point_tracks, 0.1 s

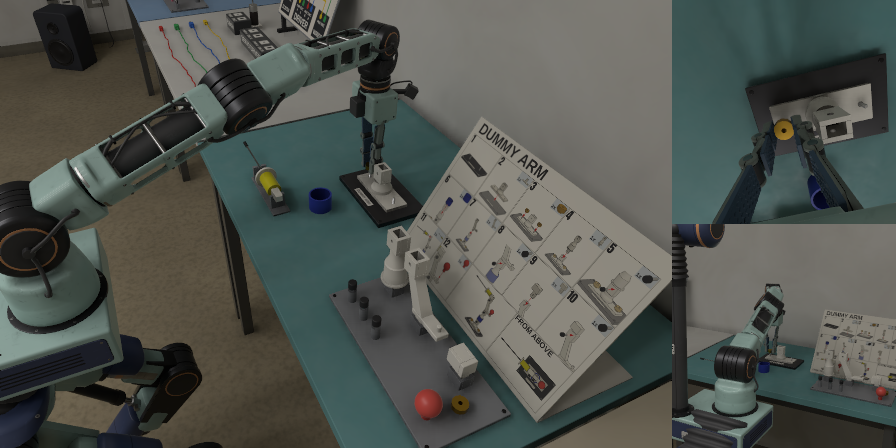R 81 -144 1200, 0 77 63, 44 57 -69, 23. Base. Camera 716, 0 -77 -64
0: (372.5, 113.1, 1.124)
1: (365.6, 155.8, 1.215)
2: (374.6, 164.9, 1.185)
base: (0.000, 0.000, 0.000)

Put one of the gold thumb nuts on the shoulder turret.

0: (372.5, 115.7, 1.127)
1: (366.4, 159.0, 1.215)
2: (373.6, 166.4, 1.191)
